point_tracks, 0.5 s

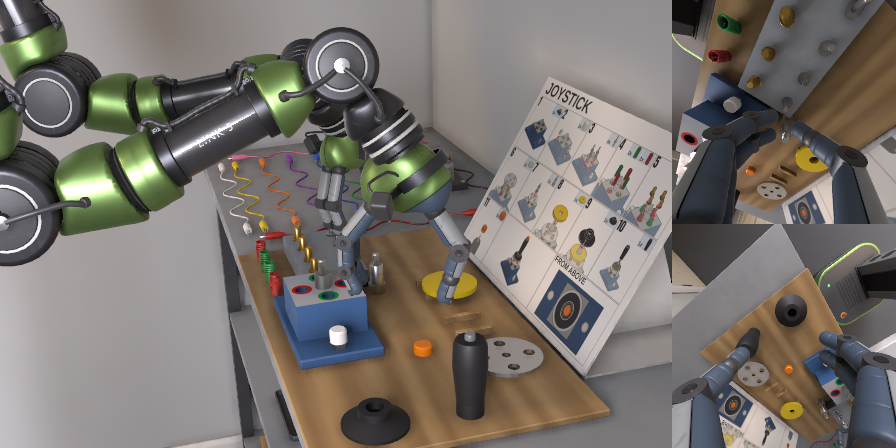R 68 62 960, -2 92 39, -96 -13 26, 76, tips 0 -47 146, 12 46 147, -12 46 147. L 24 2 1328, 5 97 24, 76 -20 63, 15, tips 0 17 146, 12 -15 146, -12 -15 146. Base. Camera 601, -6 -93 -37
0: (405.2, 174.2, 0.913)
1: (445.5, 288.6, 0.947)
2: (355.6, 275.4, 0.972)
3: (0.000, -0.047, 0.146)
4: (0.012, 0.046, 0.147)
5: (-0.012, 0.046, 0.147)
10: (347.8, 142.3, 1.298)
11: (360.6, 221.8, 1.339)
12: (342.7, 226.6, 1.317)
13: (0.000, 0.017, 0.146)
14: (0.012, -0.015, 0.146)
15: (-0.012, -0.015, 0.146)
base: (0.000, 0.000, 0.000)

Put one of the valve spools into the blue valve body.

0: (405.4, 174.5, 0.913)
1: (445.9, 288.9, 0.947)
2: (355.6, 275.6, 0.972)
3: (0.000, -0.048, 0.145)
4: (0.012, 0.047, 0.147)
10: (348.7, 164.0, 1.311)
11: (361.5, 242.1, 1.351)
12: (343.5, 247.3, 1.329)
14: (0.012, -0.015, 0.147)
15: (-0.012, -0.015, 0.147)
